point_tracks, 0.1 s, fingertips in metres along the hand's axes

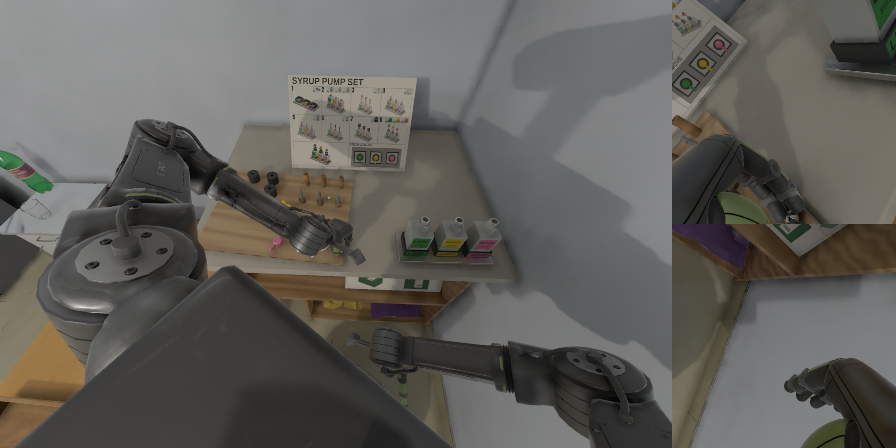R 195 398 622, 23 95 23, 59 -32 74, 96, tips 15 -12 123, 21 106 124, 4 106 125, -13 107 122, -28 104 102. L 13 74 692, 0 60 80, -50 69 -52, 4, tips 15 -37 124, 24 -56 125, 6 -56 126, -10 -40 63, -21 -39 57. Base. Head 37 53. Camera 1422, 0 -60 -80
0: (404.7, 341.1, 0.594)
1: (403.8, 400.7, 0.579)
2: (420.1, 363.8, 0.665)
3 thumb: (0.015, -0.012, 0.123)
4 index: (0.021, 0.106, 0.124)
5 middle: (0.004, 0.106, 0.125)
6 ring: (-0.013, 0.107, 0.122)
7 little: (-0.028, 0.104, 0.102)
10: (340.2, 223.5, 0.596)
11: (337.5, 252.5, 0.686)
12: (341.6, 246.1, 0.698)
13 thumb: (0.015, -0.037, 0.124)
14 index: (0.024, -0.056, 0.125)
15 middle: (0.006, -0.056, 0.126)
16 ring: (-0.010, -0.040, 0.063)
17 little: (-0.021, -0.039, 0.057)
base: (0.000, 0.000, 0.000)
head: (0.653, 0.929)

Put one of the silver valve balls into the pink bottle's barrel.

0: (404.7, 341.0, 0.595)
1: (403.9, 400.5, 0.579)
2: (420.1, 363.7, 0.665)
10: (340.2, 223.7, 0.598)
11: (337.7, 252.1, 0.688)
12: (341.2, 246.8, 0.699)
13 thumb: (0.015, -0.041, 0.123)
14 index: (0.024, -0.054, 0.125)
15 middle: (0.006, -0.054, 0.125)
16 ring: (-0.010, -0.041, 0.062)
17 little: (-0.021, -0.040, 0.056)
